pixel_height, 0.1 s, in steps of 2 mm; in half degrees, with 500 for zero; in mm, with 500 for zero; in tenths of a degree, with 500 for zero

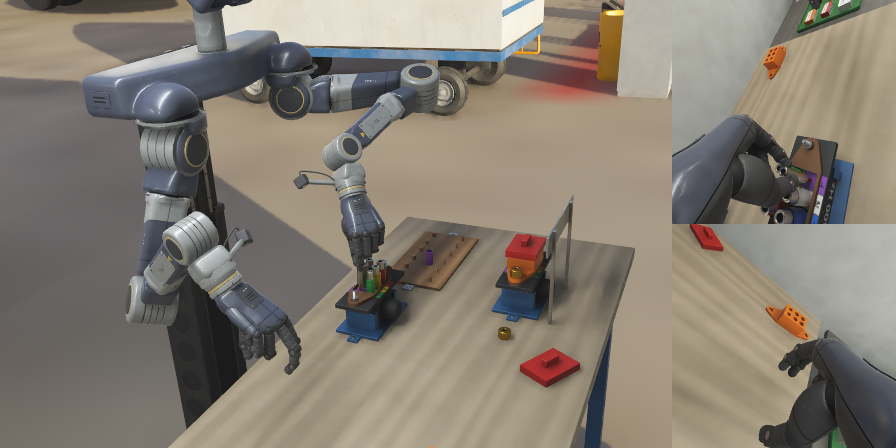R -157 661 979, 0 100 0, 88 0 -47, 69, tips 15 5 125, 24 88 126, 6 89 126, -10 40 66, -21 39 60. L 0 669 1321, 1 100 -1, -29 1 96, 1, tips 15 -36 124, 16 -58 125, 7 -44 66, -10 -42 59, -21 -40 53. Base. Camera 1668, -3 40 92, 100 7 0

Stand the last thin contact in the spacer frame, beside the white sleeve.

R269357503500500500501t500500500i500500500m500500500r500500500l500500500 L358263497500500500499t501495499i501506498m500500500r500500500l500500499
